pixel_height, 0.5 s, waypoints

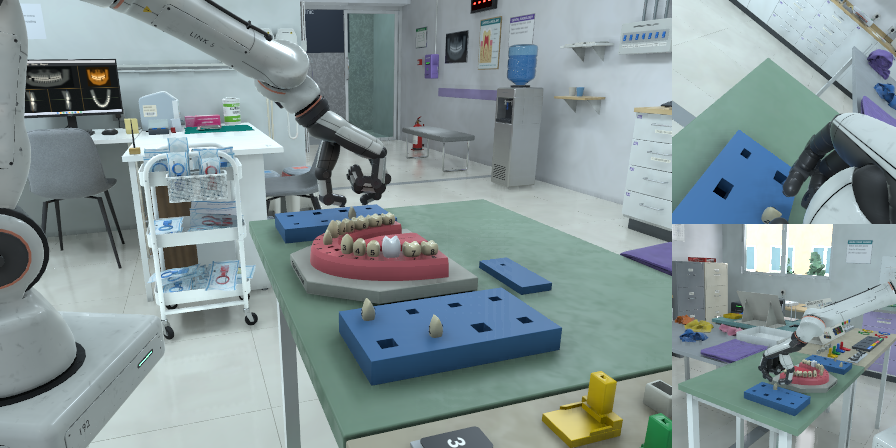R 30 249 952, 1 100 0, 96 0 28, 13, tips 24 42 154, 24 91 157, 9 62 105, -14 57 94, -30 55 84. Base. Camera 301, -1 28 96, 100 2 0

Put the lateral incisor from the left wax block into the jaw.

R353219026500500500489t500506500i501490500m500500500r500500500l500500500 B500500500
